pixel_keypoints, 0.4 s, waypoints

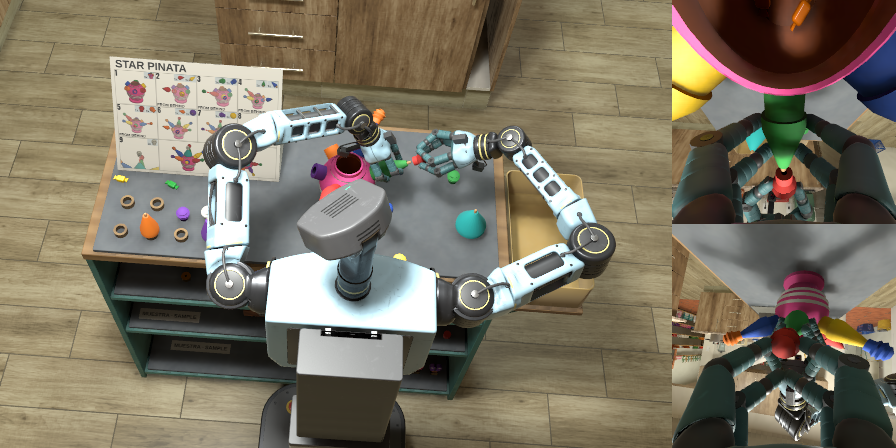R 207 -167 1873, -88 6 47, -17 88 -43, 23, tips 19 -18 131, 19 21 131, -19 5 126, -19 -6 126. L 136 -139 1913, 44 46 77, -3 -85 52, 38, tips 18 27 131, 19 -27 131, -19 -18 130, -19 18 130. Base. Camera 2566, 4 -52 -85

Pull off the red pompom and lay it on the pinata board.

R648380493600375494598401492t500499500i500500500m500501500r500499500 L534374502553404500554425504t500480494i500529489m500521491r500480491 B500500500
